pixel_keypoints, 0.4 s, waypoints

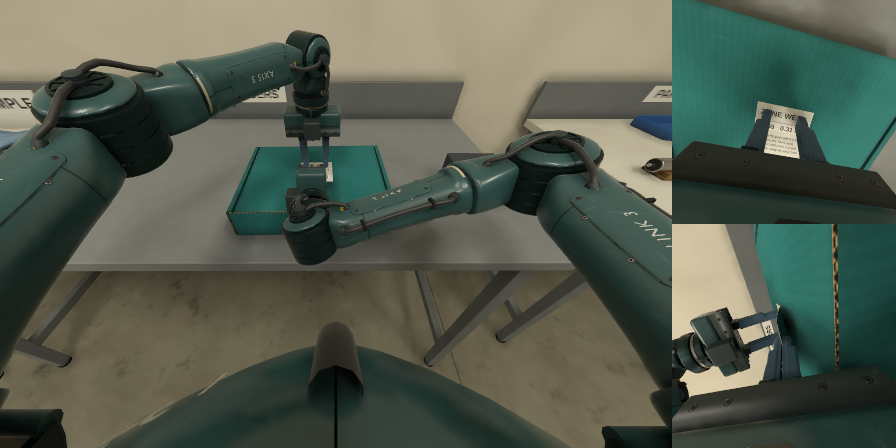R -45 -92 485, -5 -51 86, 1 86 52, 0. L -47 -148 550, 0 66 75, 100 -3 2, 34. Base. Head 0 45. Camera 363, 0 -71 -71

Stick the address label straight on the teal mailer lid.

R476472500 L475334511491409509468410509 B500500500
